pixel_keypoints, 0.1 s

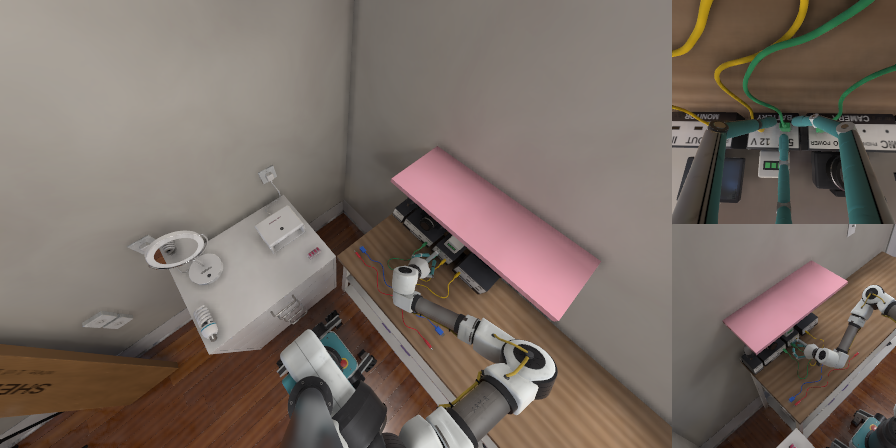R 433 148 1004, 66 -16 73, -30 -95 6, 26, tips 0 -20 199, 17 11 199, -15 9 200. Base. Camera 1759, 0 -47 -88

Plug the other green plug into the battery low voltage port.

R585561500596556501592541501t500500500i500500500m500500500 B500500500
